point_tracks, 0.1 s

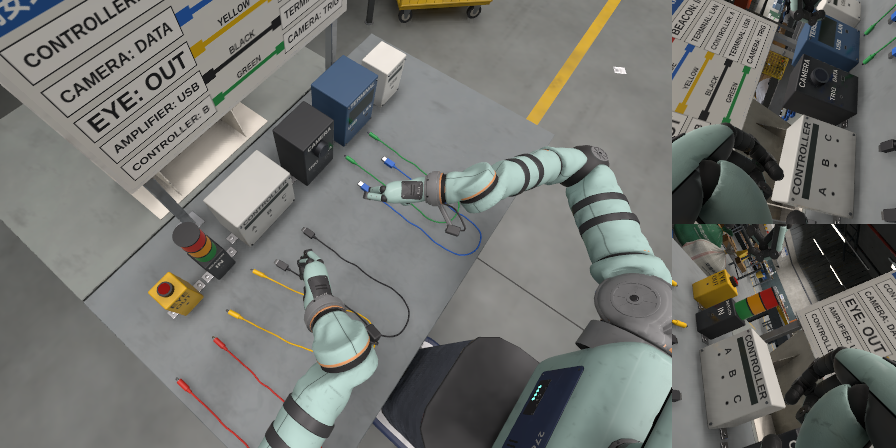R 86 -54 700, -44 2 90, -89 -7 -44, 18, tips 13 18 91, 14 60 91, 5 37 63. L -61 100 622, -43 12 90, 10 99 -8, 18, tips 14 -18 90, 14 -61 92, 5 -36 63. Base. Camera 821, 2 -38 -92
0: (412.4, 191.1, 0.593)
1: (382.8, 198.3, 0.709)
2: (367.8, 196.4, 0.692)
3: (0.013, 0.018, 0.091)
4: (0.014, 0.060, 0.091)
5: (0.005, 0.037, 0.063)
10: (328.8, 277.9, 0.514)
11: (303.7, 286.0, 0.620)
12: (301.8, 265.7, 0.623)
13: (0.014, -0.018, 0.090)
14: (0.014, -0.061, 0.092)
15: (0.005, -0.036, 0.063)
base: (0.000, 0.000, 0.000)

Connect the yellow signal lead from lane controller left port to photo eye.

0: (398.8, 196.3, 0.602)
1: (370.7, 200.7, 0.717)
2: (355.7, 201.5, 0.699)
3: (0.014, 0.018, 0.091)
5: (0.005, 0.037, 0.062)
10: (323.8, 274.1, 0.529)
11: (297.7, 281.7, 0.634)
12: (298.2, 261.6, 0.638)
13: (0.014, -0.017, 0.090)
14: (0.013, -0.061, 0.092)
